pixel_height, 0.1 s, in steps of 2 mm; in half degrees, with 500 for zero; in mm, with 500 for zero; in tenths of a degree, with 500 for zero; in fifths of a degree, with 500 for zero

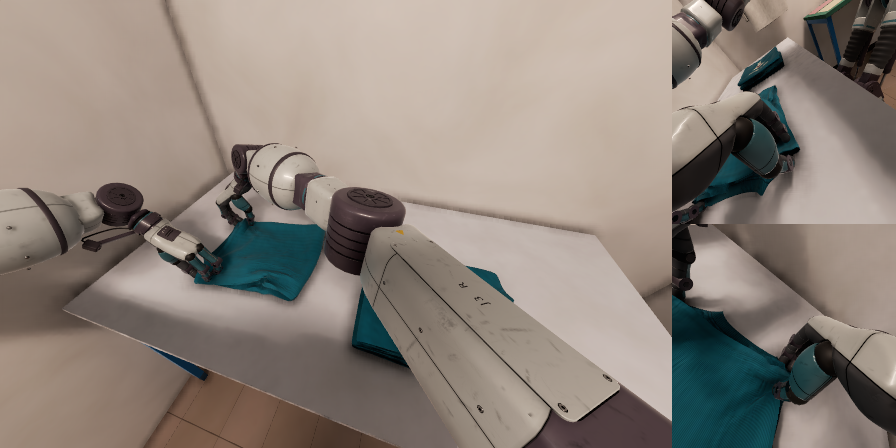R -333 535 591, 13 99 -3, -97 13 20, 33, tips 21 28 154, 30 83 155, 6 80 155. L -382 534 370, 13 99 -4, -97 14 20, 30, tips 22 -34 153, 30 -80 155, 6 -89 154. Base. Head 9 43. Camera 559, 0 68 73, 100 0 0

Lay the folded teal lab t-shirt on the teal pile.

R242221010500500498488t501507500i500494500m500494500 L201273010500500497494t500496500i500506500m500500501 B500500500 E500500
